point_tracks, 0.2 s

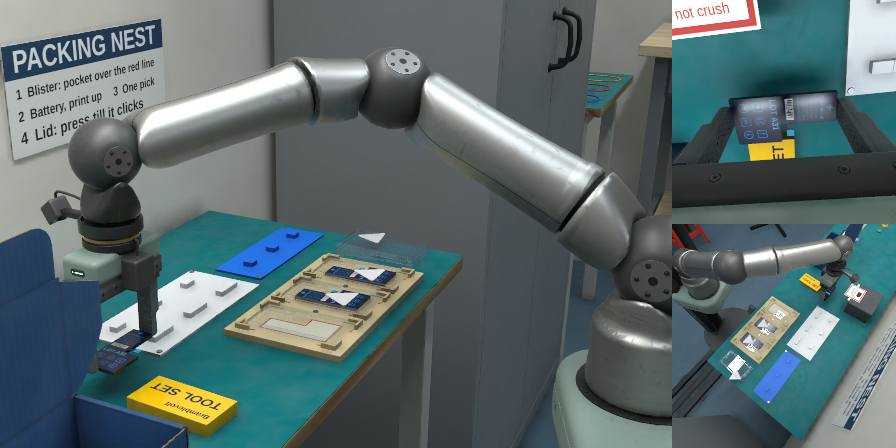R -248 135 1026, -2 94 34, 45 -29 84, 93. Camera 527, 1 -94 -34
0: (111.3, 243.3, 0.985)
1: (84.2, 362.0, 0.978)
2: (149.3, 321.9, 1.074)

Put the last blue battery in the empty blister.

0: (143.0, 226.5, 0.999)
1: (129.7, 345.0, 0.989)
2: (167.5, 304.2, 1.090)
